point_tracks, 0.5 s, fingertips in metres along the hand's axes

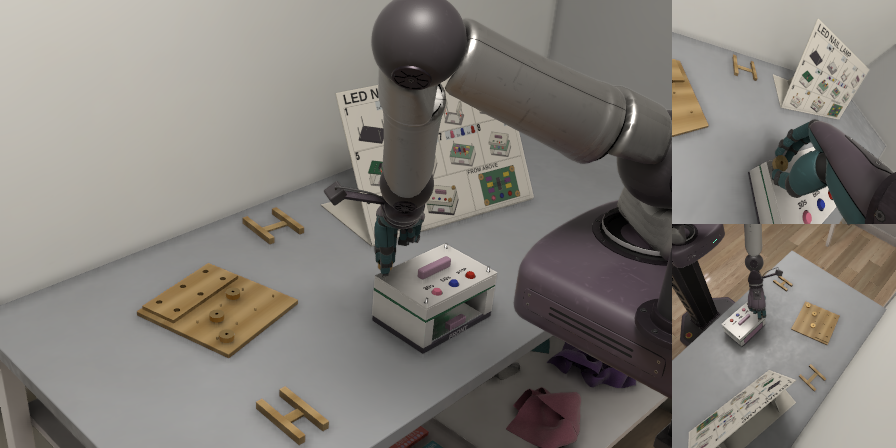R 81 62 1466, -4 86 51, 5 -51 86, 17, tips 15 31 124, 24 63 125, 5 64 125, -10 43 56, -22 41 51. Base. Camera 891, 3 -87 -49
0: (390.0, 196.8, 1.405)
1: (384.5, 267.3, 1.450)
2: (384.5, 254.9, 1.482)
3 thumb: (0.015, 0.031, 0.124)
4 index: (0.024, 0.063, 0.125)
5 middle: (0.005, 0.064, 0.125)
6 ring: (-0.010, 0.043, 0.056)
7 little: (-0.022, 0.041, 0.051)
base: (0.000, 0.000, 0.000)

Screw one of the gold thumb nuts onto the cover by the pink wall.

0: (389.8, 201.3, 1.407)
1: (384.0, 268.6, 1.460)
2: (384.5, 261.0, 1.479)
3 thumb: (0.016, 0.042, 0.122)
4 index: (0.023, 0.058, 0.124)
5 middle: (0.005, 0.060, 0.124)
7 little: (-0.021, 0.041, 0.051)
